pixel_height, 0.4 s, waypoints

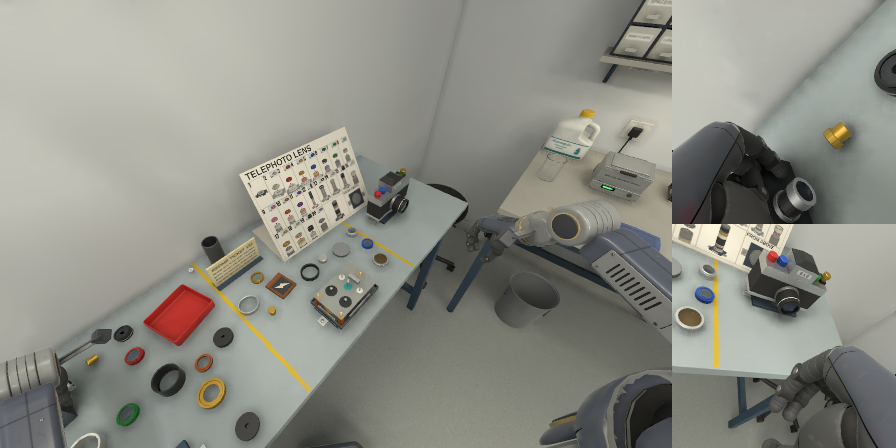R 345 510 411, 0 100 0, -28 0 96, 21, tips 14 29 124, 23 64 125, 7 65 125, -10 40 66, -21 39 60. L -595 666 158, -14 97 -22, 84 0 -55, 35, tips 15 -12 125, 15 -81 126, 7 -44 74, -10 -40 66, -21 -39 59. Base. Camera 702, 0 71 71, 100 0 0

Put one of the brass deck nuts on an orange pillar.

R478252192t500500500i500500501m500500500r500500500l500501499 L068379043506499496489t501490499i500510499m500500498r500500499l500500500 B500500500
